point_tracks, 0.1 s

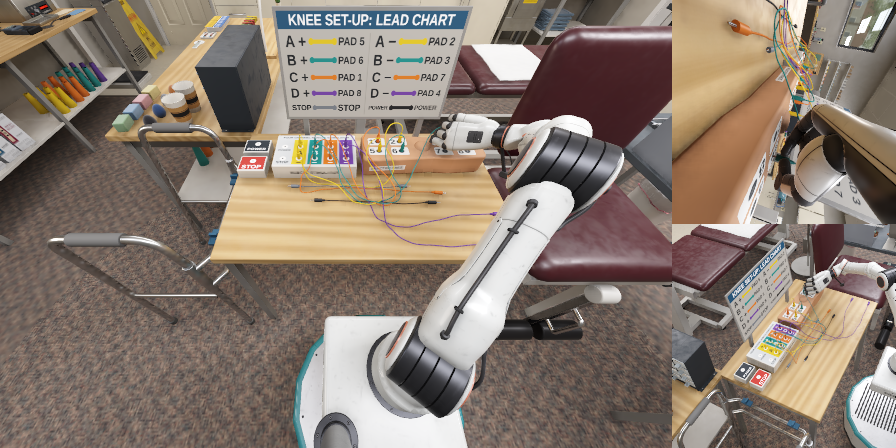R 388 -321 879, -10 -46 88, -100 5 -8, 0, tips 22 54 155, 26 79 158, 9 64 89, -14 62 79, -31 60 72. Base. Head 0 54. Camera 625, 0 -58 -81
0: (459.6, 140.0, 0.773)
1: (444.0, 134.8, 0.880)
2: (438.8, 134.9, 0.878)
3: (0.022, 0.054, 0.155)
4: (0.026, 0.079, 0.158)
5: (0.009, 0.064, 0.089)
6: (-0.014, 0.062, 0.079)
7: (-0.031, 0.060, 0.072)
base: (0.000, 0.000, 0.000)
head: (0.001, 0.951)

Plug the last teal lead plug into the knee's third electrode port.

0: (459.2, 140.7, 0.775)
1: (443.7, 135.4, 0.882)
2: (438.5, 135.5, 0.880)
3: (0.023, 0.052, 0.155)
4: (0.026, 0.081, 0.158)
